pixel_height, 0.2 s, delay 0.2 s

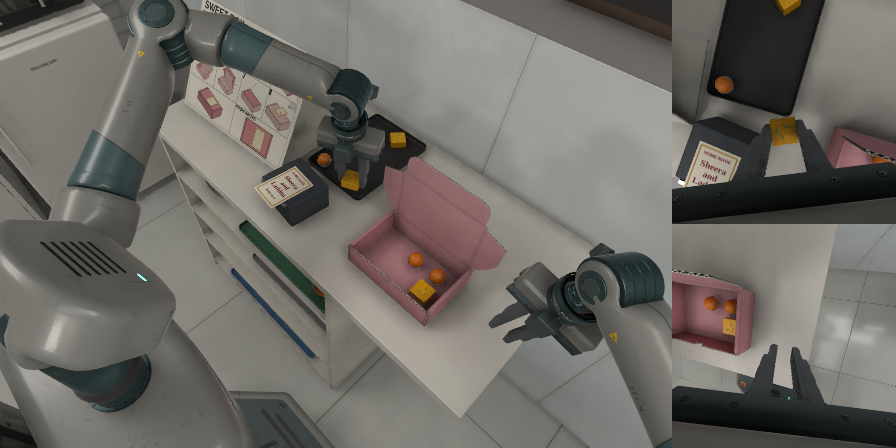R 289 706 297, -18 97 19, 66 26 -70, 22. L 35 726 666, 6 99 15, 93 0 -38, 40. Camera 819, 0 80 59, 100 0 0

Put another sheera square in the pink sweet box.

R503327112500500500500 L358214096499548501497
